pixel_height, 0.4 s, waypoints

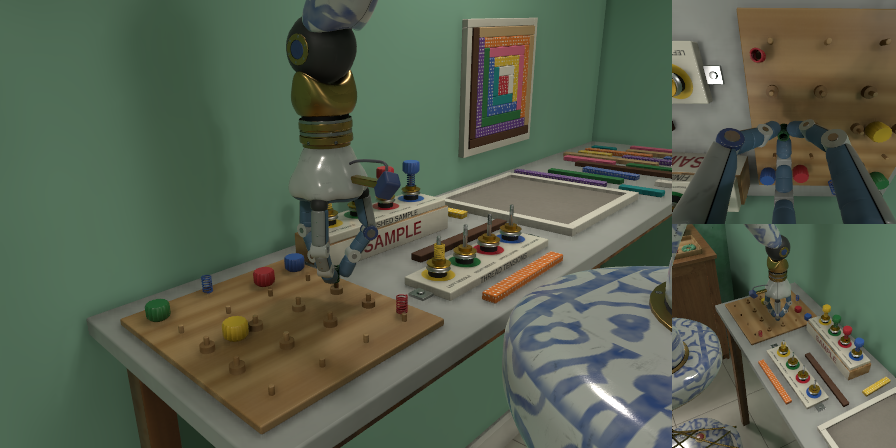R -14 262 620, 1 100 0, -97 1 -24, 10, tips 0 -13 147, 11 6 147, -11 6 147. Base. Camera 314, -1 32 95, 100 4 0

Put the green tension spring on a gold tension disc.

R391221092500500500490t500504498i495497497m506497496 B500500500
